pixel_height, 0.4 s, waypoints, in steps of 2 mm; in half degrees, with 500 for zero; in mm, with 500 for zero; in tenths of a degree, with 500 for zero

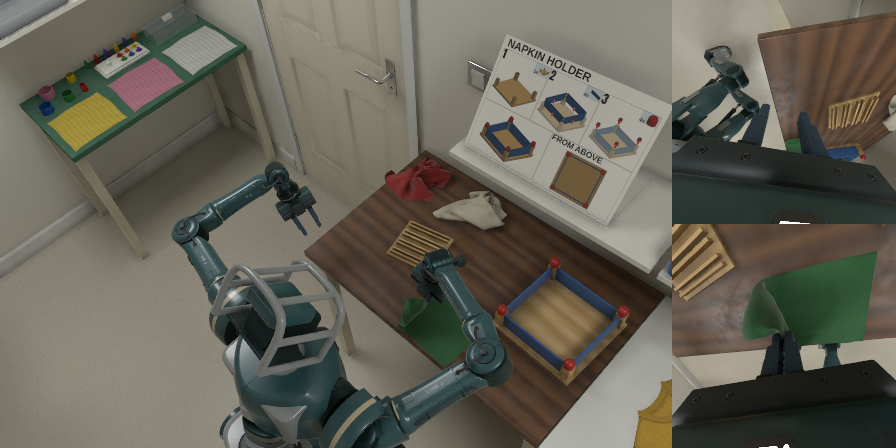R 44 1490 890, -13 98 14, 66 19 -72, 4. L -288 1467 1150, 33 91 -26, 89 -20 41, 40. Base. Camera 2369, -11 78 61, 99 14 0

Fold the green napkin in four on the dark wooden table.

R439308432509500509502 B500500500
